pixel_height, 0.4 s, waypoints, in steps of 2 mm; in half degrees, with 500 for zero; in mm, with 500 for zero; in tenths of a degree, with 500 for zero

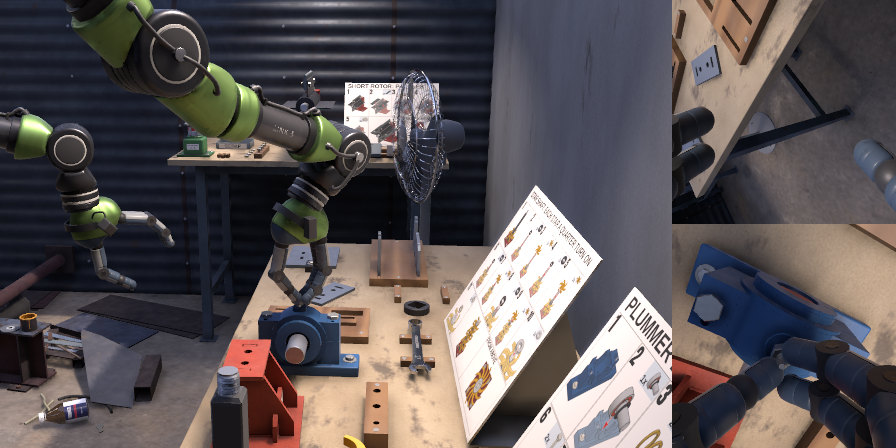R -54 418 1107, 1 100 0, 88 -1 47, 0, tips 0 -9 145, 12 8 146, -12 3 145. L -331 411 1252, 64 70 31, -61 71 -36, 80, tips 0 50 145, 12 -48 146, -12 -48 146. Base. Camera 1350, 0 27 96, 100 0 0

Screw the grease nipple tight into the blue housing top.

R297294465500627501500t500505498i500497499m500500500 L146259469500500500501t500500500i500500500m500500500 B500500500
